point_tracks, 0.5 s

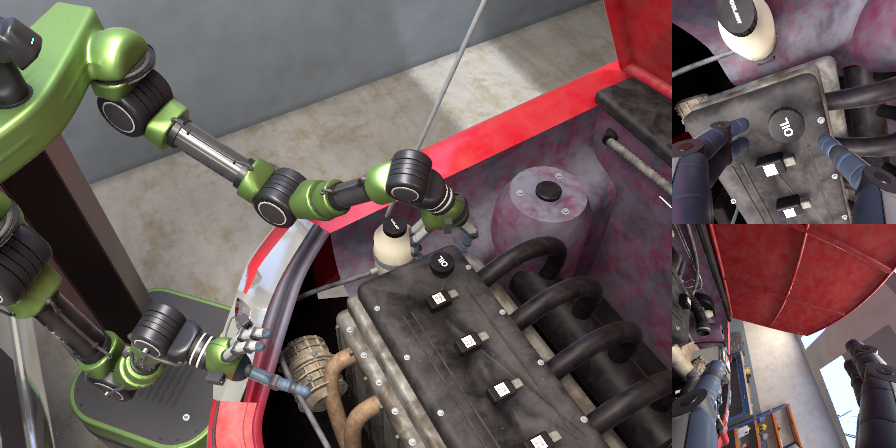R -86 225 997, 84 -2 -54, -41 -68 -60, 126, tips 0 -75 146, 12 74 147, -12 74 147. L 216 51 1291, 7 63 77, 100 -7 -3, 75, tips 0 46 146, 12 -46 147, -12 -46 147. Camera 1952, -7 -63 -77
0: (224.1, 357.9, 1.062)
1: (300.8, 389.4, 1.041)
2: (258.3, 338.8, 0.952)
3: (0.000, -0.075, 0.146)
4: (0.012, 0.074, 0.147)
5: (-0.012, 0.074, 0.147)
10: (444.2, 209.9, 1.198)
11: (463.7, 246.1, 1.289)
12: (417.4, 249.3, 1.292)
13: (0.000, 0.046, 0.146)
14: (0.012, -0.046, 0.147)
15: (-0.012, -0.046, 0.147)

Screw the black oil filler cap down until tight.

0: (224.0, 357.9, 1.062)
1: (300.6, 389.5, 1.041)
2: (258.1, 338.9, 0.952)
10: (411.7, 170.9, 1.153)
11: (435.5, 211.1, 1.244)
12: (384.9, 214.7, 1.248)
13: (0.000, 0.049, 0.146)
14: (0.012, -0.047, 0.147)
15: (-0.012, -0.047, 0.146)
